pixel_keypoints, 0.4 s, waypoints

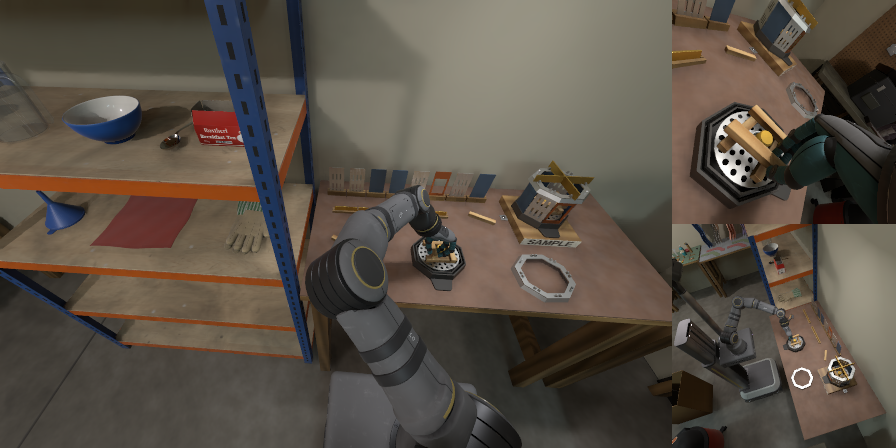R 274 75 744, 0 68 73, 100 6 -5, 10, tips 13 25 105, 19 48 106, 3 49 105. Base. Camera 668, 0 -68 -73

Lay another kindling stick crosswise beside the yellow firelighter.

R611497507594541506602542507t501507498i499494498m500498499 B500500500
